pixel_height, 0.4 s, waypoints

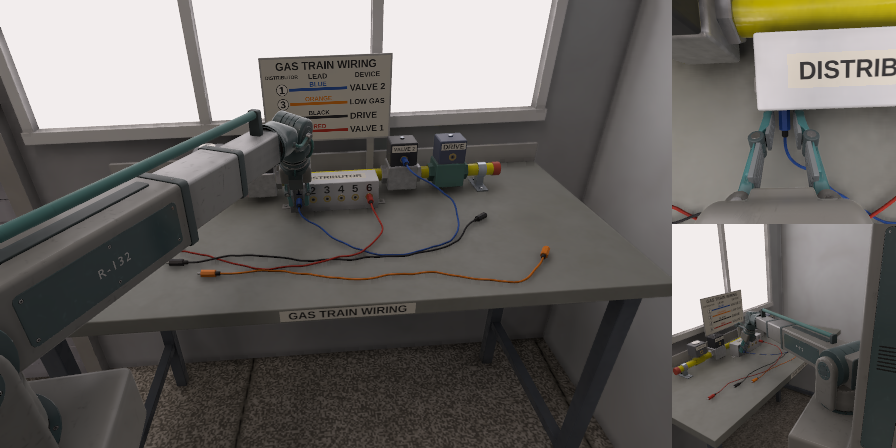R -107 508 981, -3 91 41, 100 0 7, 24. Base. Camera 558, -1 51 86, 100 3 0

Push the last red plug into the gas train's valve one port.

R294193070500498500508 B500500500
